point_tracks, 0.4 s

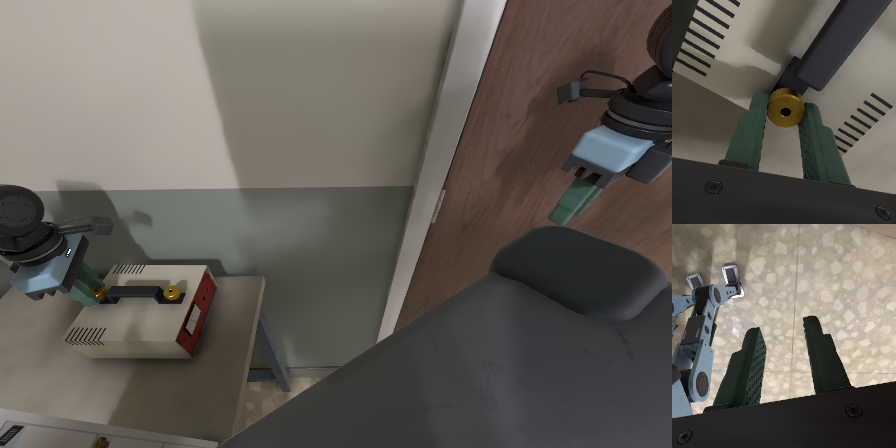R 327 -19 381, 0 71 70, 86 -36 36, 30. L -455 127 508, 0 71 71, 33 67 -67, 25. Base. Camera 565, 0 -71 -70
0: (633.3, 127.3, 0.297)
1: (557.8, 215.6, 0.372)
2: (577.3, 203.3, 0.391)
10: (43.1, 250.1, 0.423)
11: (88.3, 301.5, 0.492)
12: (94.9, 281.3, 0.523)
base: (0.000, 0.000, 0.000)

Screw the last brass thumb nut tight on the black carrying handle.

0: (633.3, 127.2, 0.297)
1: (557.7, 215.5, 0.372)
2: (577.3, 203.2, 0.390)
10: (45.6, 247.1, 0.426)
11: (87.7, 292.3, 0.505)
12: (99.3, 284.6, 0.516)
